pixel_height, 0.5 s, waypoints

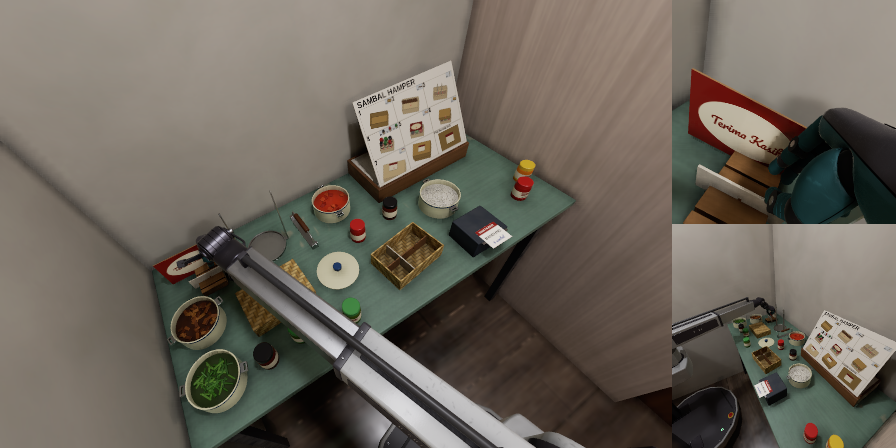R -474 751 498, -26 96 -8, -50 -7 86, 10, tips 15 35 122, 24 60 122, 7 60 123, -8 31 78, -18 32 70. Base. Camera 847, -8 77 63, 99 11 0

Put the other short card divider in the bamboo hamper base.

R215268048500500500501i500500500r500500499l500500501 B500500500
